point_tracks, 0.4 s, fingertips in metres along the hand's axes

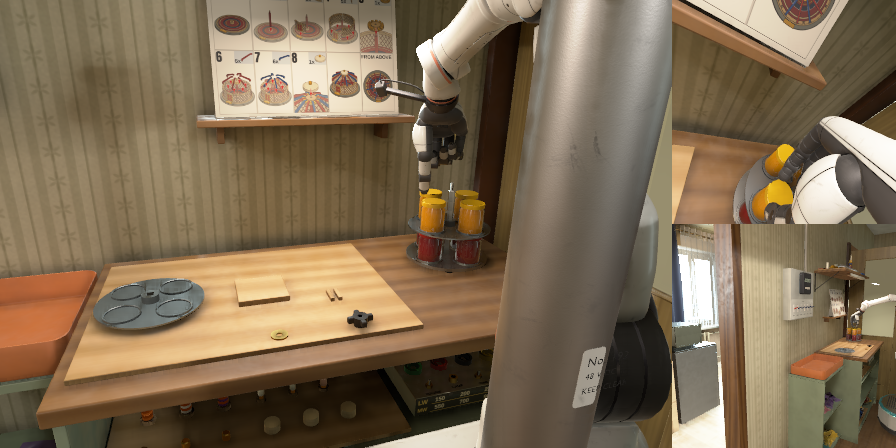R 202 -95 1026, -2 95 32, 25 -31 92, 19, tips 21 38 177, 21 95 178, 9 61 105, -14 58 93, -30 55 84. Base. Camera 443, 1 -95 -32
0: (428.8, 126.7, 0.987)
1: (423.7, 182.6, 1.008)
2: (424.9, 178.8, 1.044)
3 thumb: (0.021, 0.038, 0.177)
4 index: (0.021, 0.095, 0.178)
5 middle: (0.009, 0.061, 0.105)
6 ring: (-0.014, 0.058, 0.093)
7 little: (-0.030, 0.055, 0.084)
base: (0.000, 0.000, 0.000)

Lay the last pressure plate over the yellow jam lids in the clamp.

0: (428.1, 126.6, 0.987)
1: (422.9, 182.7, 1.006)
2: (424.2, 178.7, 1.044)
3 thumb: (0.021, 0.036, 0.177)
4 index: (0.021, 0.097, 0.178)
5 middle: (0.009, 0.062, 0.105)
